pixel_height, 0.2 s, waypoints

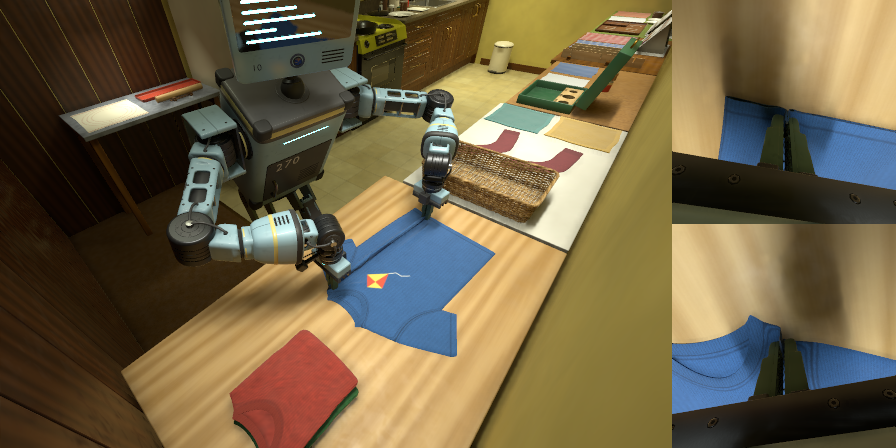R -39 750 565, 1 100 0, -66 1 75, 4. L 292 750 854, 0 100 -1, 66 -1 -75, 4. Base. Camera 766, -3 67 74, 100 4 0

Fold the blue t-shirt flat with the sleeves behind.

R332281026499499500501 L425212025499499499501 B500500500
